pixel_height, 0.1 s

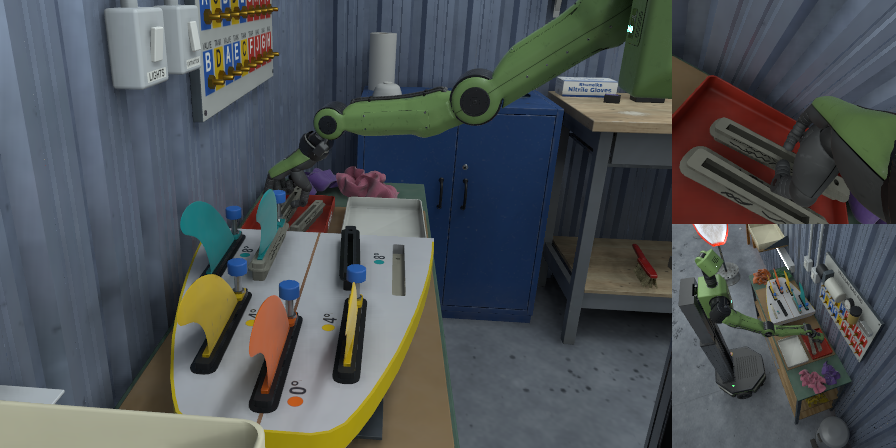R -98 439 1215, 4 100 5, -96 3 28, 6, tips 17 32 107, 18 61 108, 7 45 63, -10 43 55. Base. Camera 485, 0 36 93, 100 -1 0

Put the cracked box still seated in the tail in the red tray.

R287208044500500500494t500509496i502490494m500500500r500500500 B500500500
